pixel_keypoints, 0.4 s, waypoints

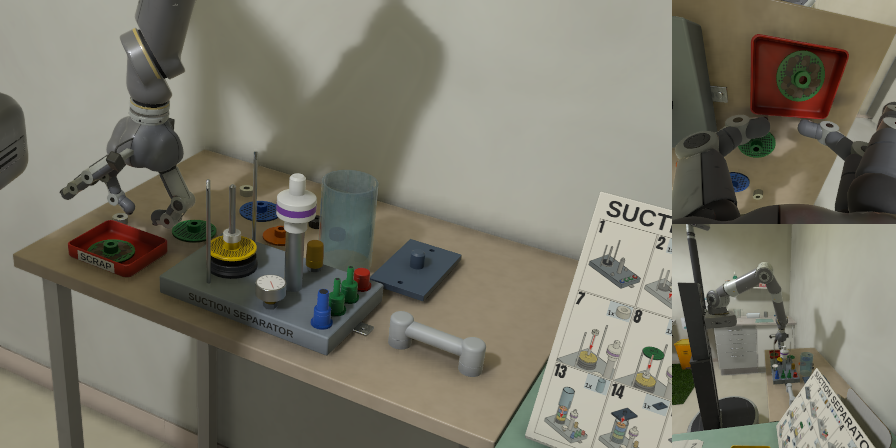R -310 -12 1532, -15 85 50, -90 -33 29, 34, tips 0 -29 158, 30 124 157, 0 28 160, -30 125 157. Base. Camera 782, 6 -88 -47

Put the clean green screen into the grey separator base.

R334382516342490512324468523i500500500m500500500r500500500 B500500500
